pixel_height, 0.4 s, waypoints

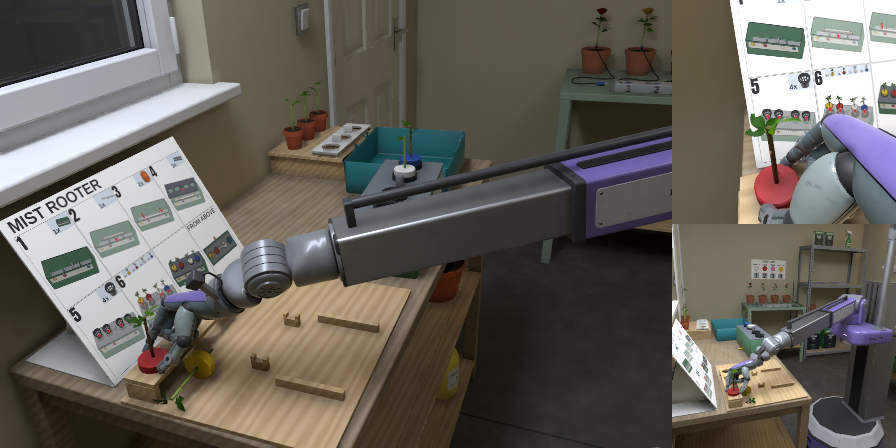R -299 556 710, -51 76 -41, -62 0 78, 19, tips 15 20 122, 15 76 123, 7 32 80, -8 30 72, -16 30 62. Camera 616, -2 44 90, 100 5 0

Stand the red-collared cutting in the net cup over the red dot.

R155338087501502499485t501514497i501486498m500499494r500498494l500500496
